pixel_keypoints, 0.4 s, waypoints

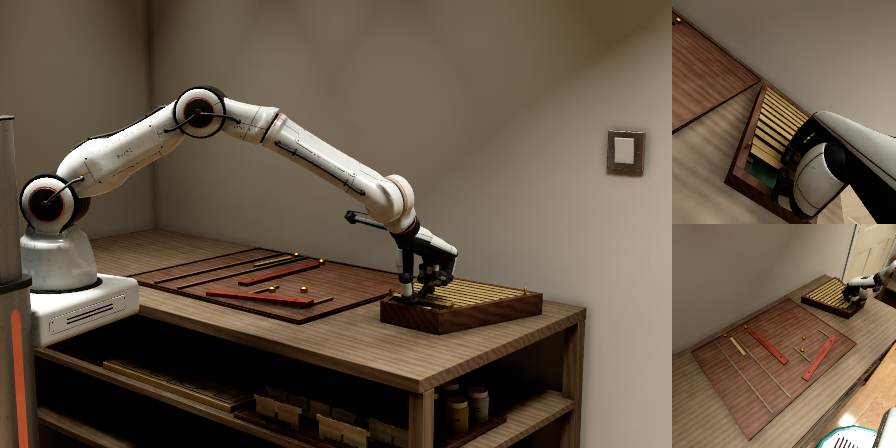R 186 170 2113, 4 97 23, 64 -20 74, 0, tips 24 51 155, 26 80 157, 9 64 89, -15 61 79, -31 59 72. Base. Camera 1414, 0 -98 -18

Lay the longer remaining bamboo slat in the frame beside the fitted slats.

R582536499580617499585613499t501506498i501495498m500500500r500501500l501500500 B500500500
